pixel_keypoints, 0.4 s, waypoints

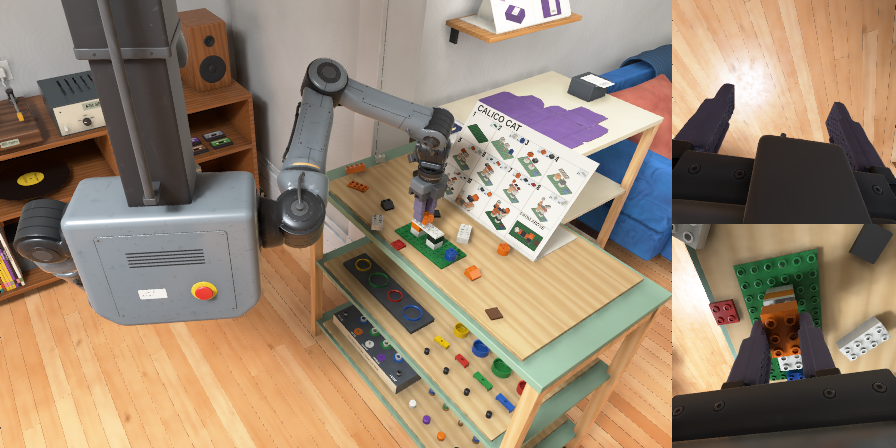R 243 -29 1459, -3 78 63, 81 -35 47, 30. L -563 78 1727, -2 78 62, 99 -5 11, 94. Base. Camera 1755, 2 -78 -62

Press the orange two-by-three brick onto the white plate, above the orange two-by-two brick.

R591434504581491506591484502 L321491500 B500500500
